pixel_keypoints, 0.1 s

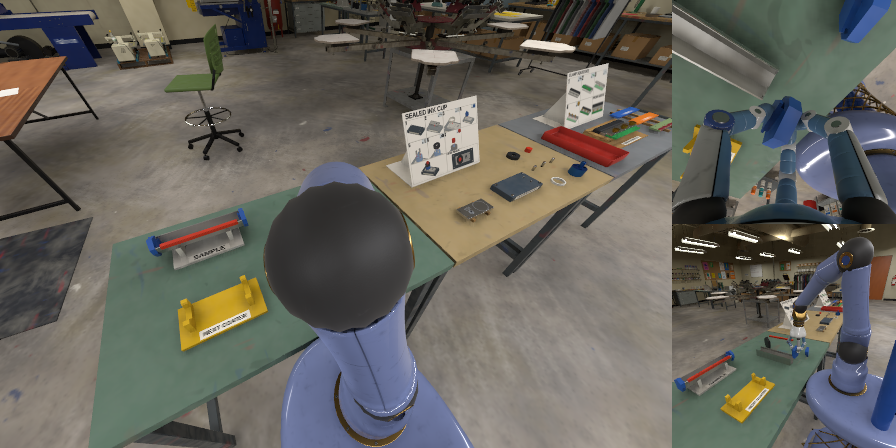R -2 123 668, -7 68 73, 48 66 -57, 14, tips 0 -21 145, 4 11 140, -6 10 141. Base. Camera 1528, 0 -69 -72

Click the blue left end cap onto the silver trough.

R502524506494555511502575500t500536476i474477472m528477470 B500500500
